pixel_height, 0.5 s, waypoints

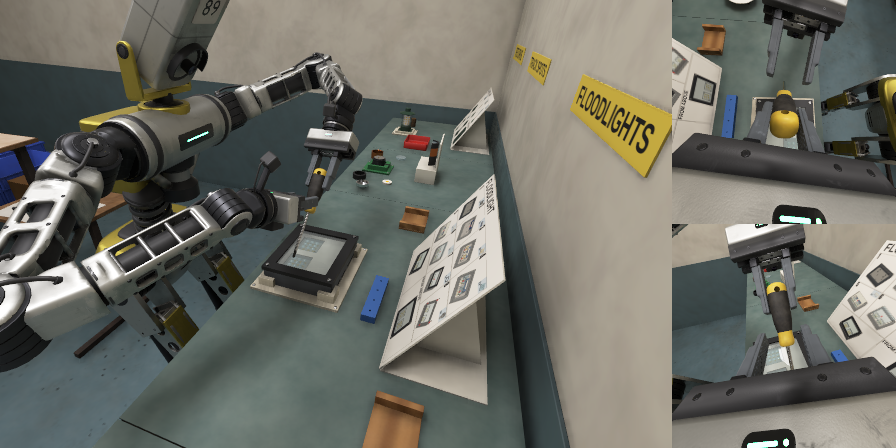R -59 325 652, 48 28 83, 87 -9 -48, 46. L -27 315 715, -27 73 -63, -87 9 48, 32. Base. Camera 566, 2 50 86, 100 -4 0

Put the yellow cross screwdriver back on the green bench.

R312197227 L317182251500500500468 B500500500
